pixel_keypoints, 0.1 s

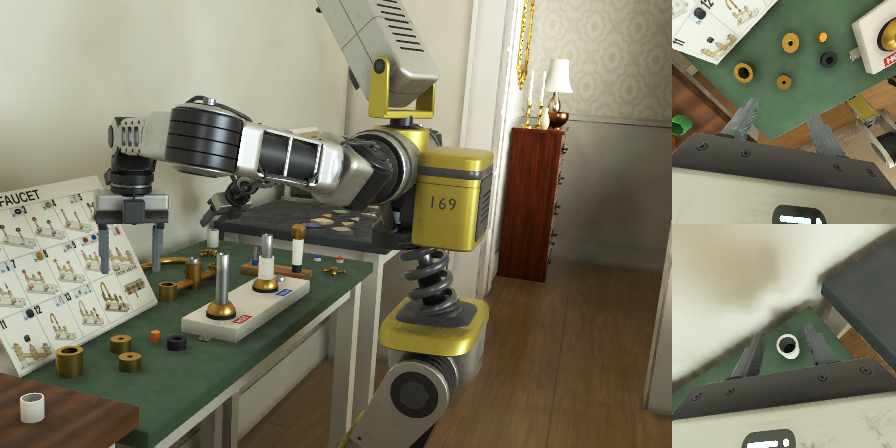R -352 -9 2047, -59 52 62, 67 -11 73, 55. L -335 66 1163, -6 98 20, 92 -2 39, 70. Base. Camera 502, 6 -98 -20

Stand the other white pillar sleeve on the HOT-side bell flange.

R398467501 B500500500
